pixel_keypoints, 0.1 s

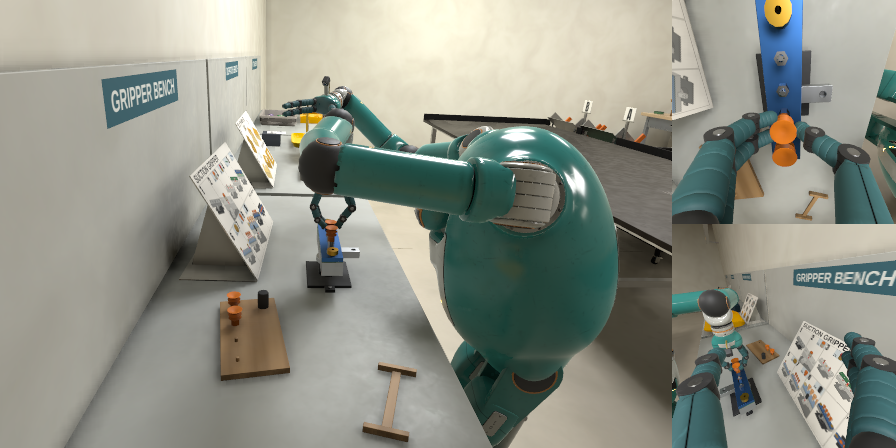R -76 -317 1288, -41 42 -81, -91 -22 35, 126, tips 0 -75 146, 12 74 147, -12 74 147. L -12 -5 1104, -7 95 31, 100 7 1, 18, tips 0 19 145, 12 -15 147, -12 -17 146. Base. Camera 536, 5 -94 -35

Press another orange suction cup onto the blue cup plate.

R490321500 L498424500499496500490494500t500489496i500507498m500509497 B500500500
